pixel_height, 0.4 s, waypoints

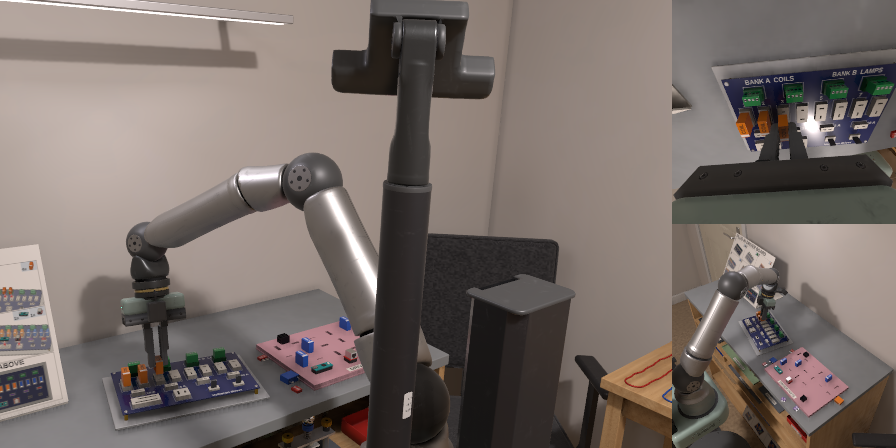R -313 558 1077, 13 96 -24, 90 -1 45, 12. Base. Camera 625, 1 25 97, 100 -4 0

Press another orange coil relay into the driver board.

R158360064499500501488 B500500500
